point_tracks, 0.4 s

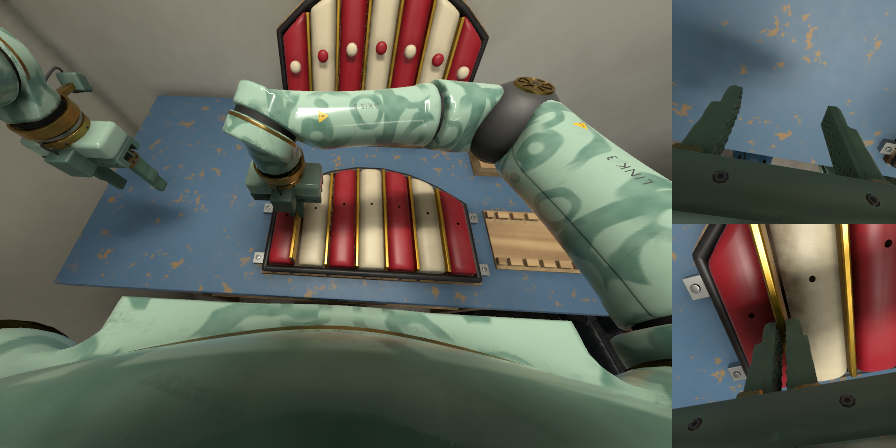R -78 -28 445, 1 41 91, 100 5 -3, 6. L -364 -77 412, 0 40 91, 100 5 -2, 68. Base. Head 3 66. Camera 471, 0 -41 -91
0: (282.6, 171.8, 0.335)
1: (289.4, 208.7, 0.445)
2: (302.3, 209.4, 0.444)
10: (65.4, 130.2, 0.303)
11: (160.5, 182.4, 0.411)
12: (113.9, 180.2, 0.413)
base: (0.000, 0.000, 0.000)
head: (0.052, 1.150)

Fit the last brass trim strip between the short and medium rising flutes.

0: (285.1, 175.3, 0.345)
1: (292.2, 210.5, 0.455)
2: (302.0, 211.0, 0.454)
10: (65.6, 130.1, 0.302)
11: (160.8, 182.3, 0.411)
12: (114.1, 180.1, 0.413)
